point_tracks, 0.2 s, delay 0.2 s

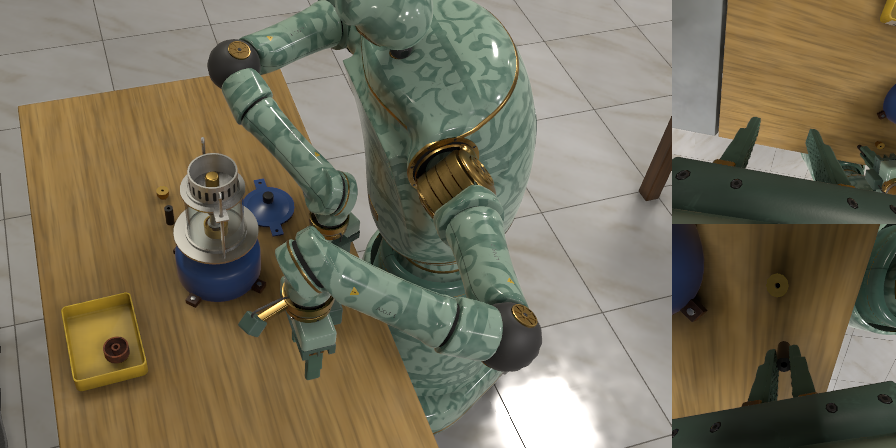R -19 83 1664, -5 65 76, 78 -44 43, 14. L -43 184 1286, -5 65 76, -31 -73 61, 55. Base. Camera 1361, 5 -66 -75
0: (327.7, 225.7, 1.573)
1: (317.5, 272.1, 1.657)
2: (332.1, 263.5, 1.672)
10: (307.0, 303.0, 1.195)
11: (297.4, 330.6, 1.309)
12: (312.4, 373.7, 1.264)
base: (0.000, 0.000, 0.000)

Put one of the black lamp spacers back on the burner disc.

0: (307.9, 195.4, 1.501)
1: (301.5, 243.7, 1.587)
2: (310.5, 238.6, 1.596)
10: (307.2, 302.6, 1.195)
11: (297.5, 330.2, 1.309)
12: (312.4, 373.3, 1.264)
